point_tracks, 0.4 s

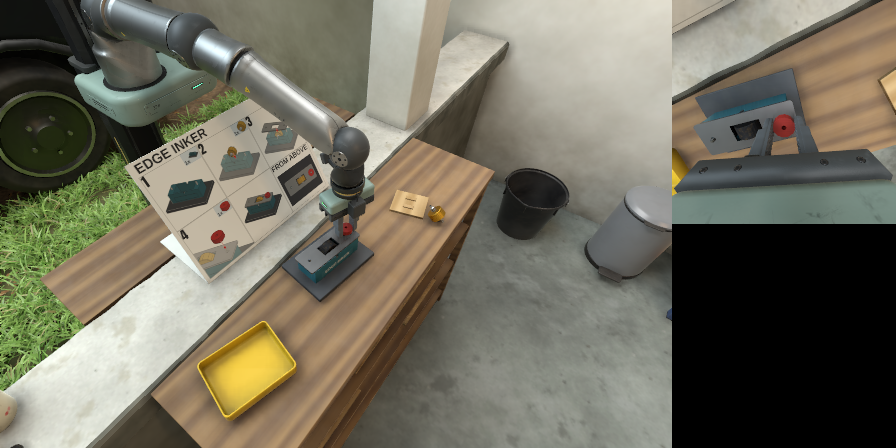R 23 8 861, 0 66 75, 82 -42 37, 28. Base. Camera 732, 0 -66 -75
0: (346.4, 188.3, 0.771)
1: (336.3, 231.1, 0.852)
2: (353.5, 222.1, 0.870)
base: (0.000, 0.000, 0.000)

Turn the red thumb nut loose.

0: (346.4, 187.7, 0.770)
1: (334.2, 231.8, 0.848)
2: (355.7, 220.5, 0.871)
